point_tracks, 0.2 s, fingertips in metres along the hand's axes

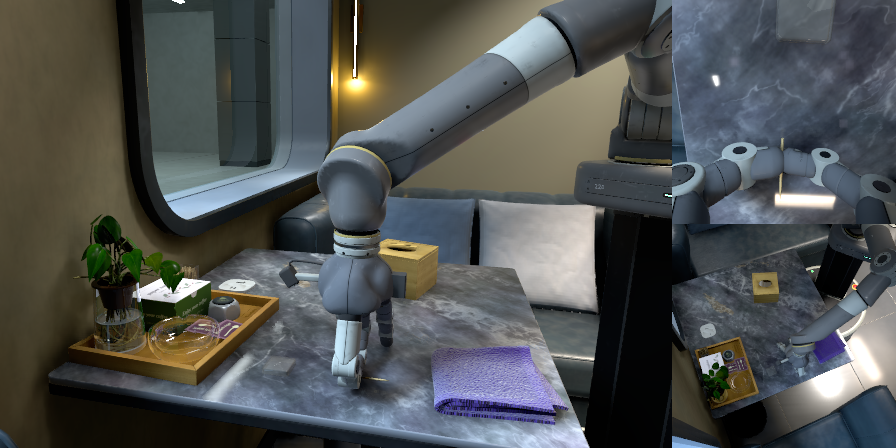R 25 207 665, -1 98 22, 22 -21 95, 0, tips 0 -11 157, 30 114 166, 0 6 159, -30 114 165. Camera 354, 1 -98 -21
0: (355.0, 291.6, 0.638)
1: (351.8, 378.1, 0.655)
2: (354.6, 370.7, 0.674)
3 thumb: (0.000, -0.011, 0.157)
4 index: (0.030, 0.114, 0.166)
5 middle: (0.000, 0.006, 0.159)
6 ring: (-0.030, 0.114, 0.165)

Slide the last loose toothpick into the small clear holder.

0: (355.3, 282.2, 0.636)
1: (352.0, 369.5, 0.652)
2: (354.8, 362.3, 0.671)
3 thumb: (0.000, -0.008, 0.156)
4 index: (0.030, 0.109, 0.169)
5 middle: (0.000, 0.002, 0.157)
6 ring: (-0.030, 0.107, 0.170)
